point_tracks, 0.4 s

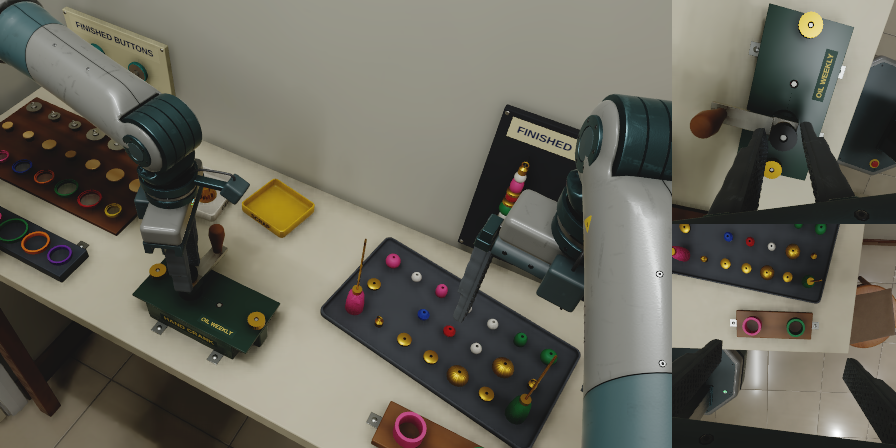R 191 118 617, -7 65 76, 83 46 -31, 128. L -214 67 883, -7 65 75, -8 75 -66, 35. Camera 822, 7 -65 -76
0: (568.9, 269.8, 0.526)
1: (459.7, 303.9, 0.640)
2: (596.8, 380.5, 0.593)
10: (175.6, 214.4, 0.792)
11: (181.2, 285.6, 0.864)
12: (190.3, 254.7, 0.901)

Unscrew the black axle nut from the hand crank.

0: (568.4, 269.6, 0.526)
1: (459.5, 303.8, 0.640)
2: (596.7, 380.3, 0.593)
10: (175.6, 214.7, 0.793)
11: (167.2, 276.4, 0.874)
12: (204.7, 263.6, 0.893)
